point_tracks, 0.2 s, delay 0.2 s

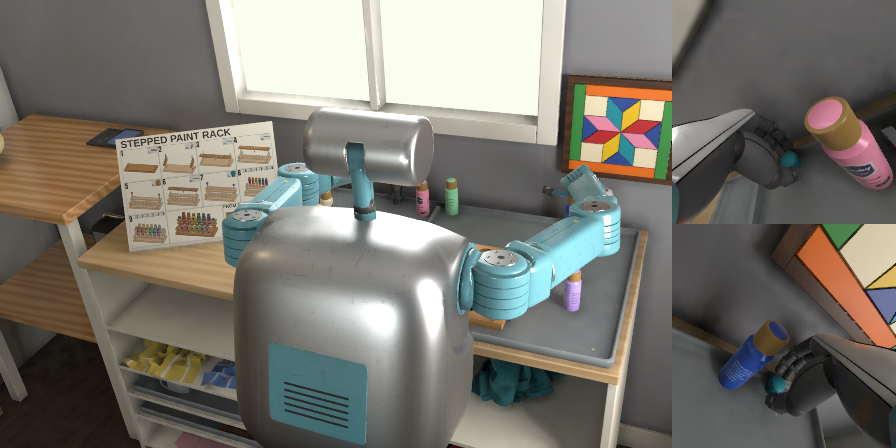R 645 -1 1868, 19 78 60, 68 -54 49, 30, tips 15 24 124, 24 69 125, 6 69 125. L 166 -79 2081, 11 77 63, -7 64 -76, 25, tips 15 -27 125, 24 -67 125, 7 -67 125. Base. Camera 1082, -10 -84 -53
0: (597.1, 183.3, 1.796)
1: (591.1, 228.3, 1.856)
2: (601.5, 217.2, 1.881)
3: (0.015, 0.024, 0.124)
4: (0.024, 0.069, 0.125)
5: (0.006, 0.069, 0.125)
10: (393.0, 158.6, 2.005)
11: (395.5, 199.4, 2.064)
12: (395.6, 189.4, 2.098)
13: (0.015, -0.027, 0.125)
14: (0.024, -0.067, 0.125)
15: (0.007, -0.067, 0.125)
base: (0.000, 0.000, 0.000)

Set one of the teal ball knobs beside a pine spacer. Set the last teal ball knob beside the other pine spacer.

0: (597.0, 185.0, 1.798)
1: (593.5, 227.3, 1.864)
2: (598.9, 221.3, 1.877)
3: (0.015, 0.030, 0.124)
4: (0.024, 0.062, 0.125)
5: (0.007, 0.062, 0.125)
10: (393.1, 160.2, 2.007)
11: (395.5, 198.8, 2.073)
12: (395.6, 193.0, 2.093)
13: (0.015, -0.031, 0.124)
14: (0.024, -0.062, 0.125)
15: (0.006, -0.065, 0.125)
